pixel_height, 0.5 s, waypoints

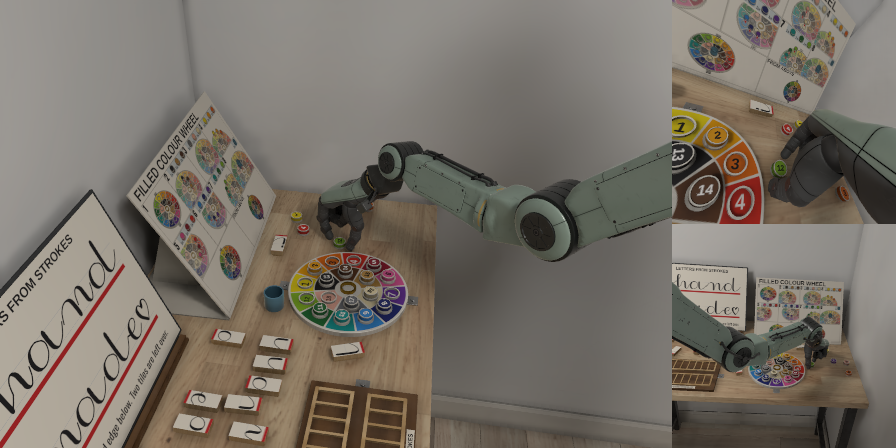R 24 792 1039, 0 100 0, -78 0 62, 21, tips 20 28 149, 20 84 150, 8 53 90, -13 48 79. Base. Camera 815, 1 59 81, 100 -2 0

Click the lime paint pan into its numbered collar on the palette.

R339237023500500500487t500510499i501490499m500500500r500500500 B500500500
